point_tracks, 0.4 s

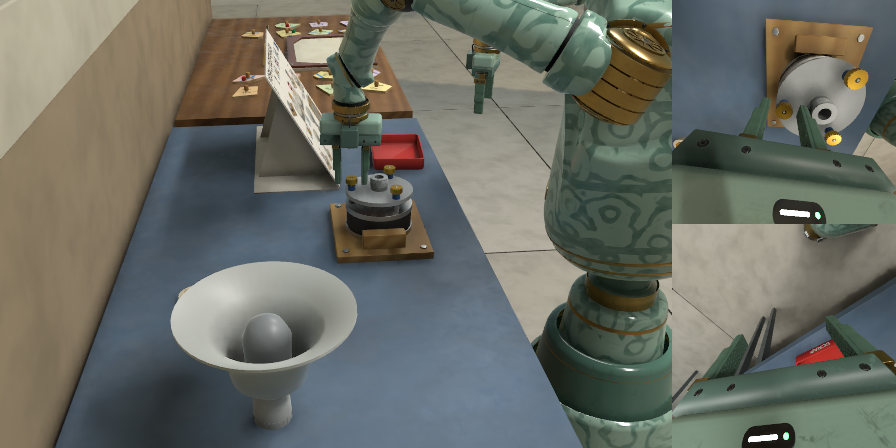R 352 -295 1698, 2 88 47, -36 45 -82, 110. L 29 -90 1352, 2 87 48, 100 3 -9, 38. Base. Camera 688, -1 -88 -47
0: (486.6, 49.6, 1.641)
1: (487.2, 91.6, 1.751)
2: (477.1, 108.1, 1.645)
10: (350.0, 116.2, 1.294)
11: (365.7, 176.3, 1.350)
12: (335.1, 175.5, 1.355)
base: (0.000, 0.000, 0.000)

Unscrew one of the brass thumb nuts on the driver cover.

10: (350.2, 116.4, 1.295)
11: (365.6, 177.7, 1.345)
12: (336.1, 174.5, 1.360)
